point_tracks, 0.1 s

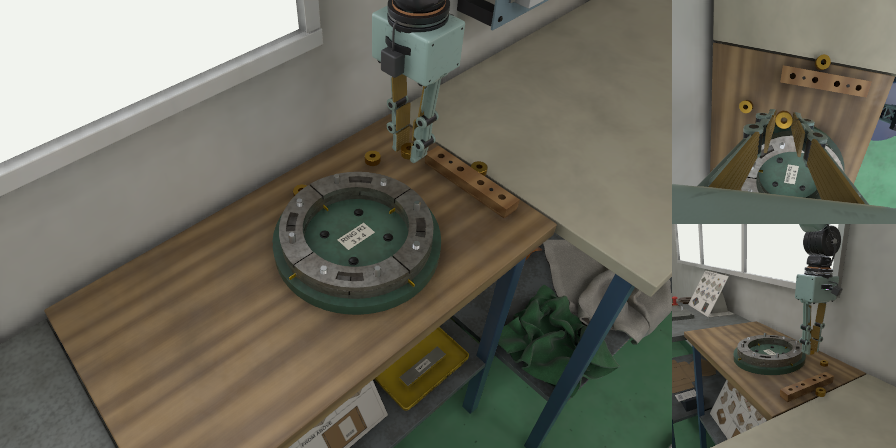R 132 -146 1011, 5 66 75, 65 54 -53, 31. Base. Camera 1585, -5 -67 -74
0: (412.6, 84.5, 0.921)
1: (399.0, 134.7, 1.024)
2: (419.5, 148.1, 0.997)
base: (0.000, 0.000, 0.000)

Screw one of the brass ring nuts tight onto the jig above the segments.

0: (405.8, 89.1, 0.913)
1: (397.6, 144.7, 1.006)
2: (407.9, 147.9, 0.999)
